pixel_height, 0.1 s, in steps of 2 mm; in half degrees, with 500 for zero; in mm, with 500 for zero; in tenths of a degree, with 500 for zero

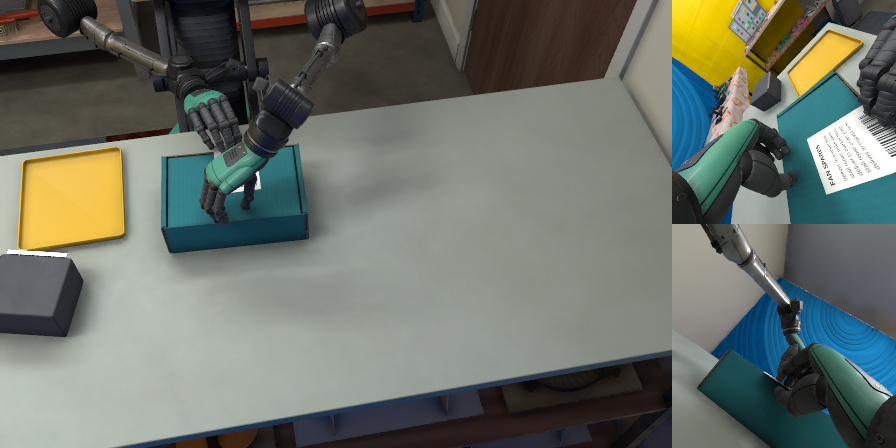R -179 1009 876, 43 45 -78, 23 -89 -39, 6, tips 16 39 123, 21 60 125, 4 61 125, -12 63 121, -27 58 109. L -166 988 722, 2 98 -18, 95 4 31, 25, tips 15 -27 125, 21 -67 126, 4 -67 125, -13 -68 122, -27 -70 109. Base. Camera 1885, 1 82 57, 100 -1 0

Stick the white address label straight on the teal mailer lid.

R233145437500500500498t500499500i500498500m500498499r500500500l500501500 L233207445500500500507t498507500i500500500r500499500l500500500 B500500500
